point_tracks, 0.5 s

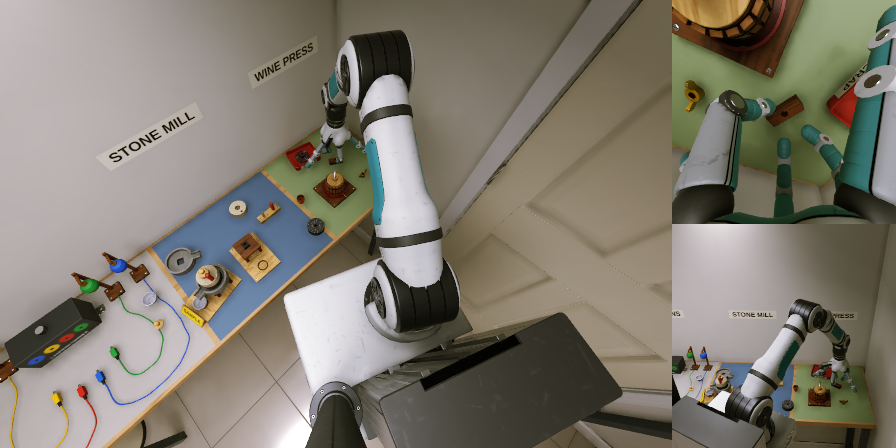R 0 -260 1039, 0 46 89, -26 -85 45, 44, tips 0 -30 146, 113 -36 129, 17 25 146, -18 24 147, -113 -37 129. Camera 850, 0 -46 -89
0: (334.8, 128.4, 0.932)
1: (337.2, 159.5, 1.024)
2: (332.7, 146.7, 1.053)
3: (0.000, -0.030, 0.146)
4: (0.113, -0.036, 0.129)
5: (0.017, 0.025, 0.146)
6: (-0.018, 0.024, 0.147)
7: (-0.113, -0.037, 0.129)

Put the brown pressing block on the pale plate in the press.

0: (334.5, 130.7, 0.942)
1: (336.8, 160.9, 1.035)
2: (332.6, 148.8, 1.062)
3: (0.000, -0.027, 0.146)
4: (0.112, -0.037, 0.129)
5: (0.015, 0.022, 0.147)
6: (-0.016, 0.022, 0.147)
7: (-0.112, -0.037, 0.130)
